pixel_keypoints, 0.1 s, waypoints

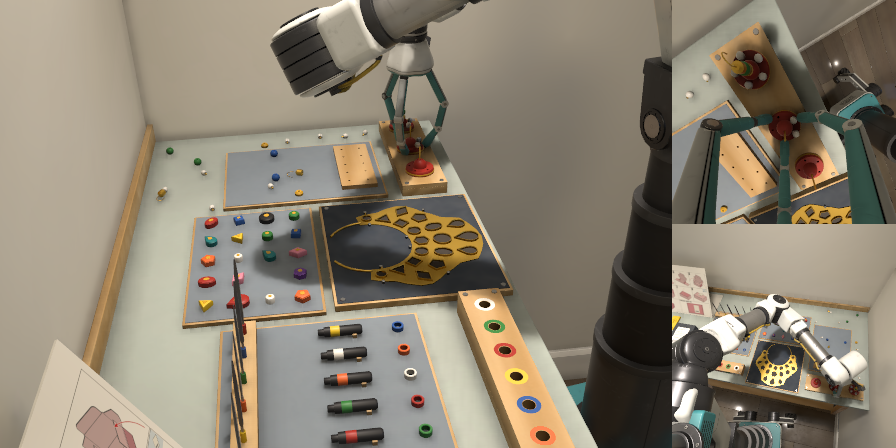R 140 -154 1424, 5 85 52, 59 40 -70, 43, tips 0 -27 199, 26 14 199, -24 15 199. Base. Camera 658, -4 -85 -53

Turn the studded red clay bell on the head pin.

R573289500564372496581385503t500503499i495498499m504497499 B500500500
